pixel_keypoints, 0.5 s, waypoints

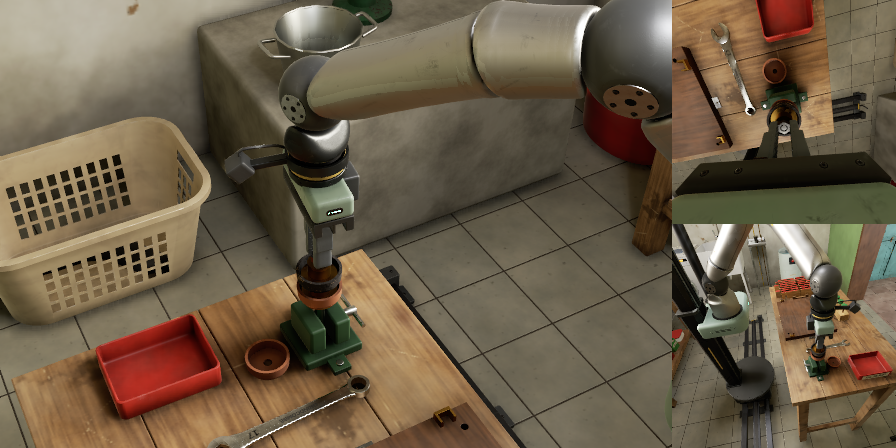R -20 31 1178, 0 74 67, -34 -63 70, 16. Camera 973, 0 -74 -67

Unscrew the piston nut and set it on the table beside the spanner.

R480420500489542507475532493
